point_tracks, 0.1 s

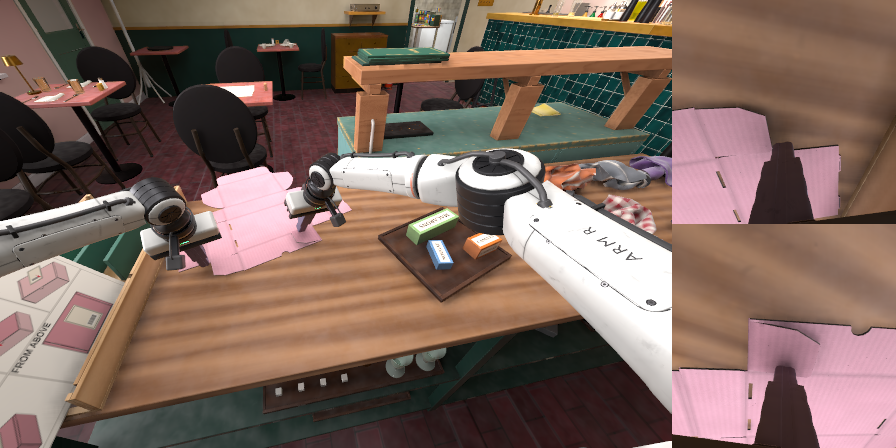R -100 8 726, -33 44 84, -87 21 -45, 0. L -332 92 628, -17 50 85, -87 33 -36, 0. Base. Head -12 42. Camera 516, 0 -74 -67
0: (310.5, 204.9, 0.625)
1: (303.5, 225.0, 0.730)
2: (297.0, 226.5, 0.721)
10: (186.1, 238.4, 0.526)
11: (198.0, 261.2, 0.625)
12: (206.5, 258.2, 0.632)
base: (0.000, 0.000, 0.000)
head: (-0.211, 0.734)

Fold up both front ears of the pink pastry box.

0: (310.5, 205.3, 0.627)
1: (303.6, 225.3, 0.731)
2: (297.1, 226.9, 0.722)
10: (187.4, 241.6, 0.533)
11: (198.9, 263.8, 0.631)
12: (207.5, 260.7, 0.639)
